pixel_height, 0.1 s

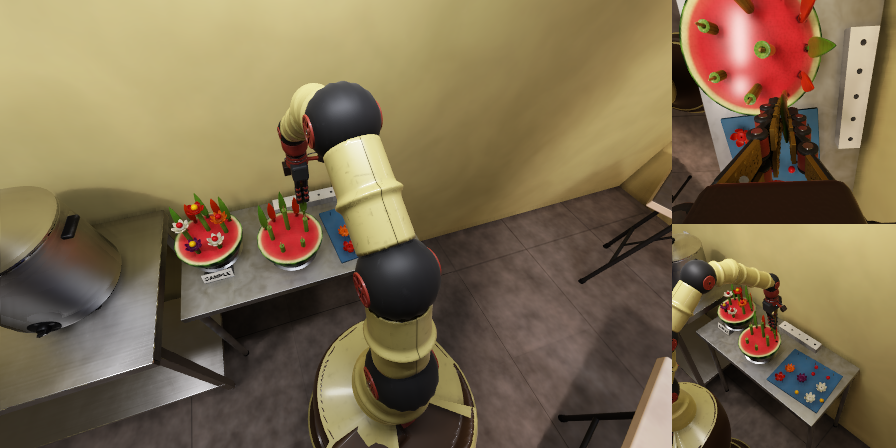R -120 743 670, 0 100 0, -30 0 95, 6. Camera 982, 0 80 59, 100 0 0

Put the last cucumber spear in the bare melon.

R302196238500500500494
